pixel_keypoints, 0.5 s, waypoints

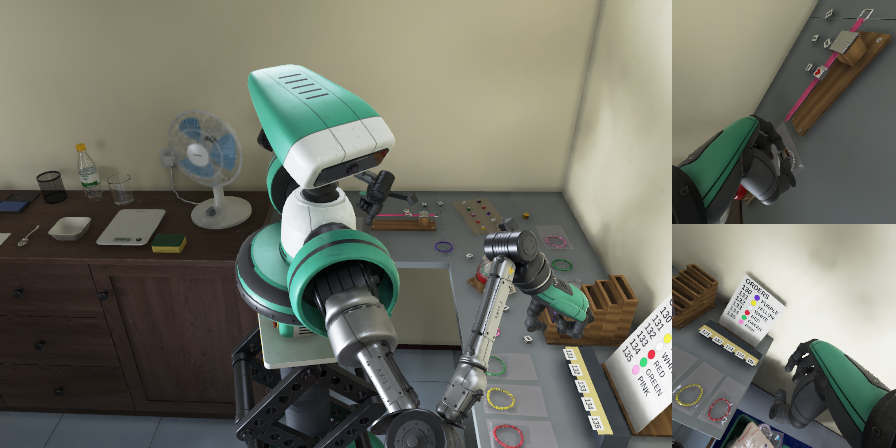R 385 192 999, 4 84 54, 100 1 -8, 17, tips 17 24 106, 17 69 108, 6 43 74, -10 40 66, -21 39 60. L 101 -7 1811, -30 80 53, -11 52 -85, 5, tips 18 -32 106, 18 -60 108, 6 -44 65, -10 -42 58, -22 -41 52. Base. Camera 1022, -3 -85 -53

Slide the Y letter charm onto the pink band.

R729581500t500500500i500500500m500500500r500500500l500500500 L538444542526490543526486538t500498498i501504498m500500500r500500500l500500500 B500500500
